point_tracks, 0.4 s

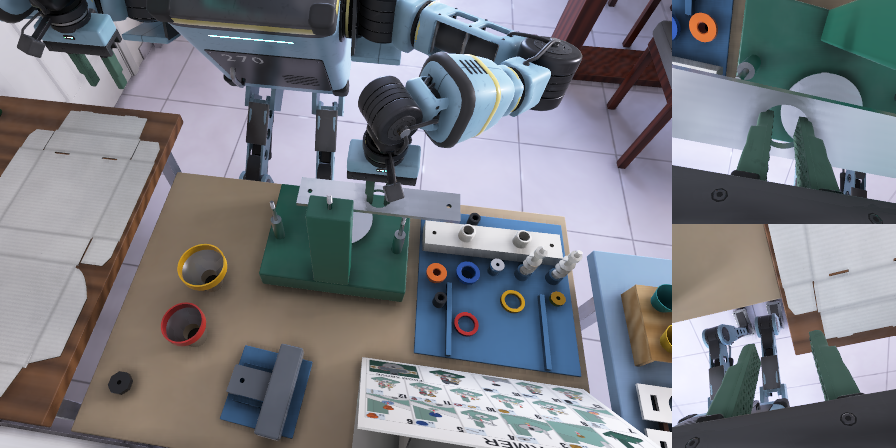R -423 -266 797, 1 50 87, -99 -12 8, 43. L 76 -48 773, 1 51 86, -99 -12 8, 19. Base. Camera 871, -1 -51 -86
0: (70.3, 19.2, 0.693)
1: (121.8, 79.9, 0.794)
2: (89.2, 76.7, 0.799)
10: (383.5, 151.8, 0.670)
11: (366.9, 194.7, 0.774)
12: (388.8, 197.1, 0.771)
base: (0.000, 0.000, 0.000)

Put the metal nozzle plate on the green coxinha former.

0: (70.2, 19.1, 0.693)
1: (121.7, 79.8, 0.794)
2: (89.1, 76.6, 0.799)
10: (338.1, 158.9, 0.682)
11: (327.3, 199.5, 0.788)
12: (350.3, 202.1, 0.784)
